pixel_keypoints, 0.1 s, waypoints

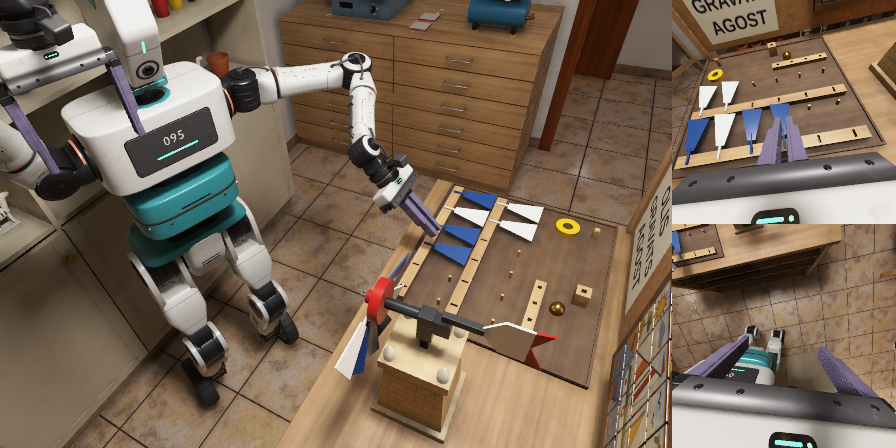R -379 -125 709, 8 72 69, -75 50 -44, 128. L 240 13 1106, 68 71 18, -52 64 -57, 9. Base. Camera 888, -8 -72 -69

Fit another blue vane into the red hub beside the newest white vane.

R223275500 L566463522593522521599508525 B500500500
